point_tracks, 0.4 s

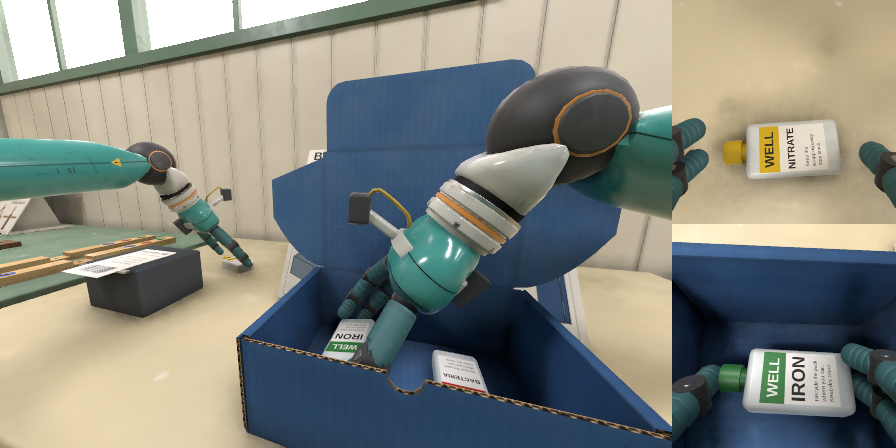R 12 118 232, -55 76 33, 24 -24 94, 82, tips 0 -50 145, 12 47 147, -12 51 146. L -237 68 541, 34 73 59, 73 19 -66, 105, tips 0 61 145, 12 -61 147, -12 -61 146. Base. Camera 998, 0 -98 -17
0: (430.1, 254.8, 0.193)
1: (334.2, 388.1, 0.184)
2: (355.0, 311.2, 0.281)
3: (0.000, -0.050, 0.145)
4: (0.012, 0.047, 0.147)
5: (-0.012, 0.051, 0.146)
10: (196.1, 213.1, 0.470)
11: (245.2, 260.3, 0.500)
12: (221.0, 245.5, 0.582)
13: (0.000, 0.061, 0.145)
14: (0.012, -0.061, 0.147)
15: (-0.012, -0.061, 0.146)
base: (0.000, 0.000, 0.000)

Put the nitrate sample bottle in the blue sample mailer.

0: (429.0, 275.4, 0.196)
1: (337.6, 398.8, 0.195)
2: (354.2, 329.2, 0.277)
3: (0.000, -0.045, 0.146)
5: (-0.012, 0.044, 0.147)
10: (200.7, 220.7, 0.478)
11: (248.0, 266.3, 0.510)
12: (224.7, 251.4, 0.589)
13: (0.000, 0.057, 0.146)
14: (0.012, -0.057, 0.148)
15: (-0.012, -0.055, 0.147)
